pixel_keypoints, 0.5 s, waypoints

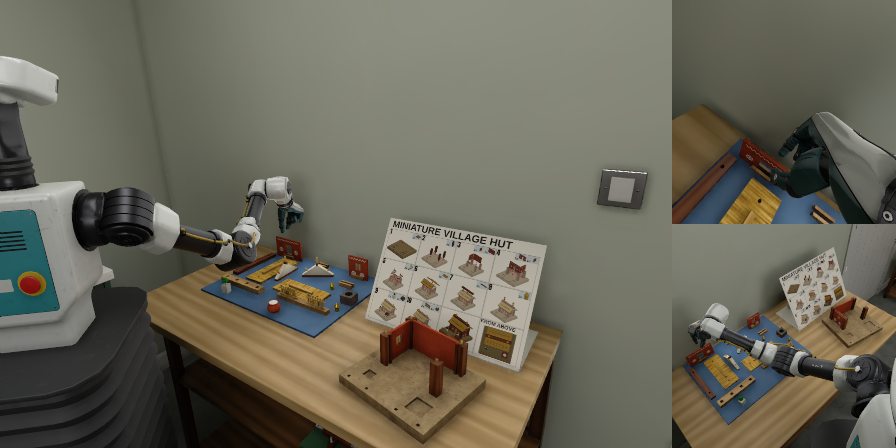R -187 13 1558, -16 88 45, 43 -35 83, 9, tips 15 30 124, 15 63 126, 7 44 74, -10 40 66, -22 39 59. Base. Camera 665, -5 -94 -33

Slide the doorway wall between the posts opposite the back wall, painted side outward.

R455469518450513523453511516t500499500i500501500m500500500r500500500l500500500 B500500500
